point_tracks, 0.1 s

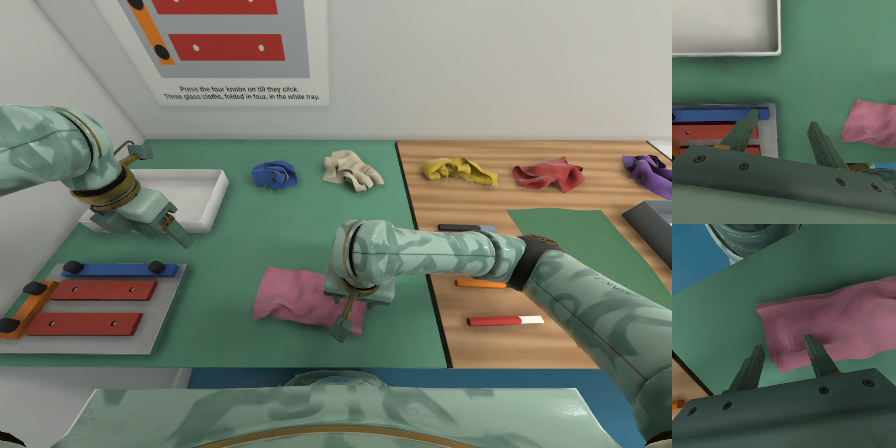R 37 155 454, -1 58 82, -99 -14 9, 56. L -324 25 432, 0 57 82, 97 20 -14, 70. Base. Head 0 55. Camera 1292, 0 -57 -82
0: (359.0, 276.5, 0.356)
1: (372.1, 302.4, 0.451)
2: (334.9, 296.2, 0.457)
10: (117.0, 193.6, 0.333)
11: (187.2, 240.7, 0.426)
12: (147.0, 231.1, 0.438)
base: (0.000, 0.000, 0.000)
head: (-0.001, 0.960)

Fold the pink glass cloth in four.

0: (359.5, 279.3, 0.362)
1: (372.6, 304.8, 0.456)
2: (335.9, 297.7, 0.464)
head: (-0.004, 0.961)
